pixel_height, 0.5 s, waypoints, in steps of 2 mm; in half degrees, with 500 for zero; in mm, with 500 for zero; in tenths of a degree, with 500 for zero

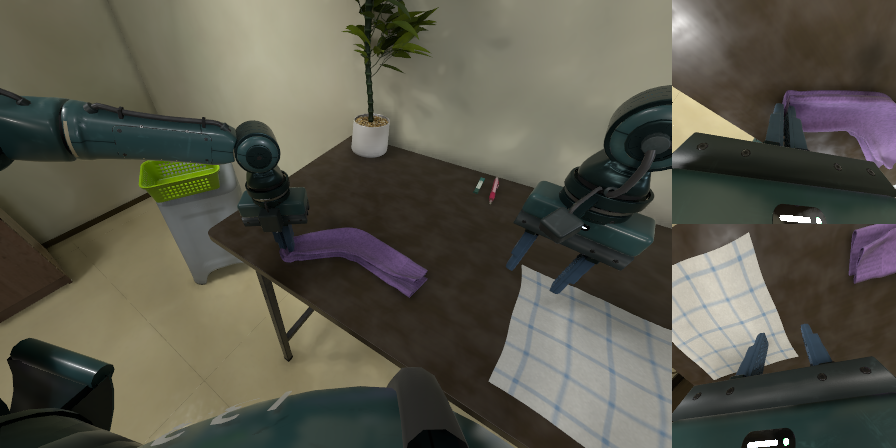R 284 309 233, 0 100 0, -72 0 69, 47. L -97 391 362, 9 100 0, 100 -9 -3, 4. Base. Camera 1156, 0 68 73, 100 0 0

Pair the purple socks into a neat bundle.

R535271423500500500500 L297228404500503508496 B500500500
